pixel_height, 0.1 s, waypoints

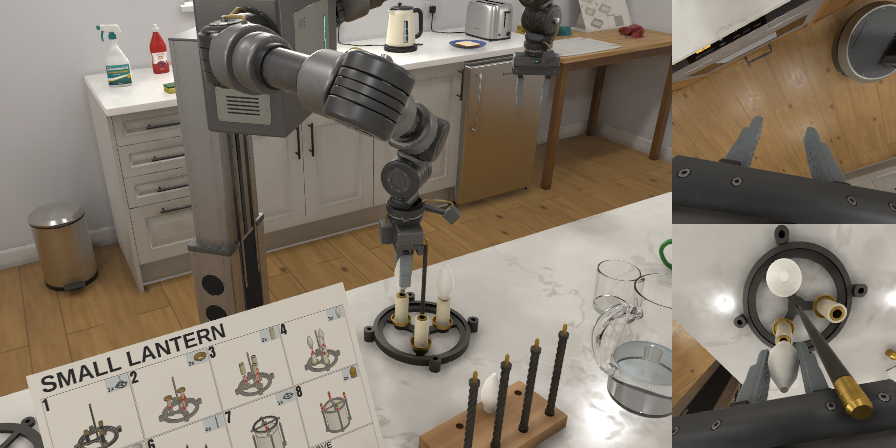R 114 641 1013, 0 100 0, 9 0 -100, 31. L 499 488 1609, 0 100 0, -99 0 17, 50. Base. Camera 759, -1 46 89, 100 2 0

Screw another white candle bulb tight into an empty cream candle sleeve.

R402276114500500500470 L530100271
